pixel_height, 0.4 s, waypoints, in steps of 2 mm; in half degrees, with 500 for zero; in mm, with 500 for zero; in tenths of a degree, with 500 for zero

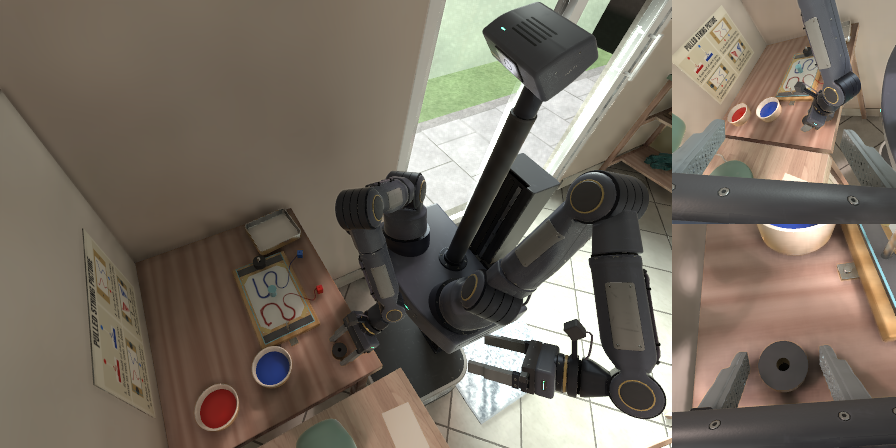R 27 1031 374, -62 73 -28, -41 0 91, 66. L 298 678 241, -80 44 41, 60 51 62, 110. Base. Camera 1891, 1 77 64, 100 -2 0

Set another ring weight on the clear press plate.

R338349430500500500460 L482352606500500500500 B500500500
